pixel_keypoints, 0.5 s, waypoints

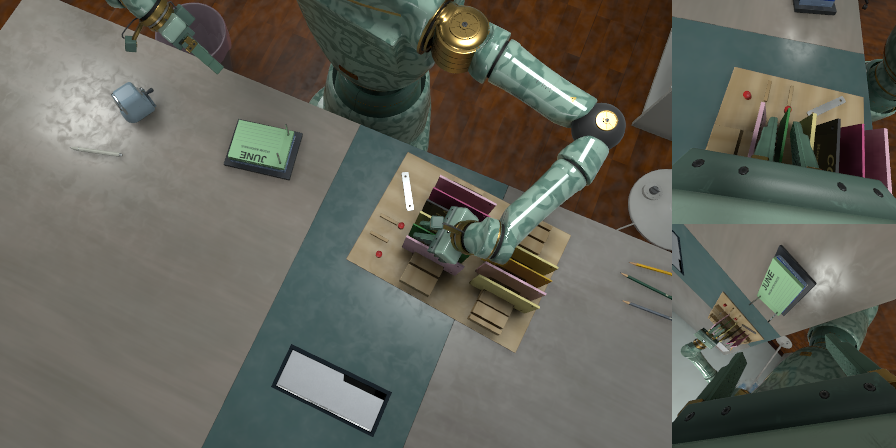R -274 -354 1147, 59 46 66, -44 -50 74, 110. L 193 16 1181, -51 -8 86, 50 -84 22, 19. Base. Camera 1991, -2 -26 -96

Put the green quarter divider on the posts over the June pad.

R328194500 L624517500587503498583514502 B500500500
